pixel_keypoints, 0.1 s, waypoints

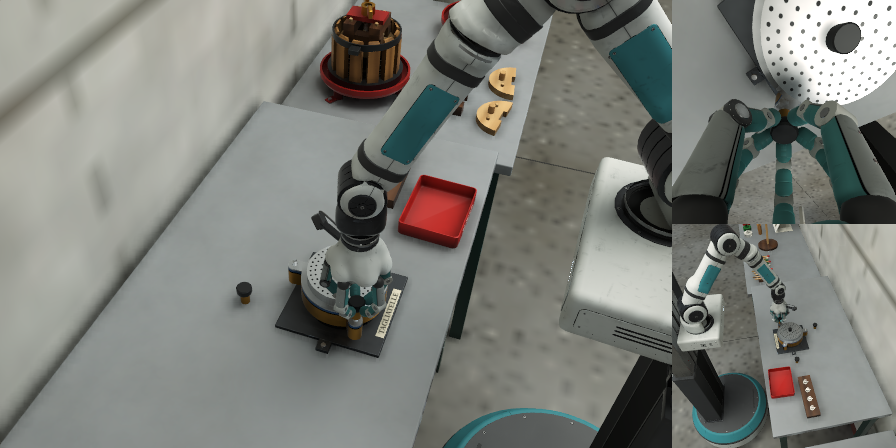R 35 131 1150, -1 72 69, 97 17 -16, 24, tips 0 -19 145, 19 -6 145, 12 16 146, -12 16 145, -19 -6 145. Base. Camera 1010, 2 -72 -69

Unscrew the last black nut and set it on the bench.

R522538497511610497528615499t500513493i482504490m489481488r513488490l516507490 B500500500
